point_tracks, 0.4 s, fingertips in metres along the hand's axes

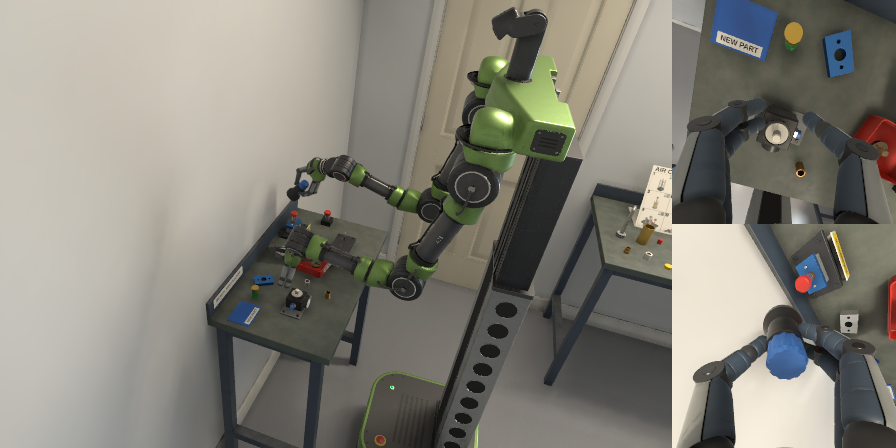R -140 -142 1908, -59 52 61, 50 84 -23, 28, tips 0 -24 144, 12 23 146, -12 21 145. L -173 184 1664, -31 77 56, 9 -56 82, 41, tips 0 30 146, 12 -29 147, -12 -28 147. Base. Camera 2094, 9 -81 -57
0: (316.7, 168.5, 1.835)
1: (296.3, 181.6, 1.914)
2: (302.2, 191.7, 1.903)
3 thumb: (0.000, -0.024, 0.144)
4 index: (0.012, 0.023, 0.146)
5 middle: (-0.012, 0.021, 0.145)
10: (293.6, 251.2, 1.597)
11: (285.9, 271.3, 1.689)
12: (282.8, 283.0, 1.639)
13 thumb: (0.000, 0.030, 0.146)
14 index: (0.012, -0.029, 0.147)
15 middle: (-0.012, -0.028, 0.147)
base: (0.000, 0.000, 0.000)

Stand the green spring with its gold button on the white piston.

0: (316.6, 168.5, 1.835)
1: (297.0, 183.1, 1.912)
2: (301.2, 190.2, 1.904)
3 thumb: (0.000, 0.009, 0.129)
4 index: (0.012, -0.004, 0.135)
5 middle: (-0.012, -0.004, 0.135)
10: (278.7, 252.9, 1.614)
11: (262.3, 268.5, 1.700)
12: (258.5, 279.9, 1.650)
14 index: (0.012, -0.028, 0.147)
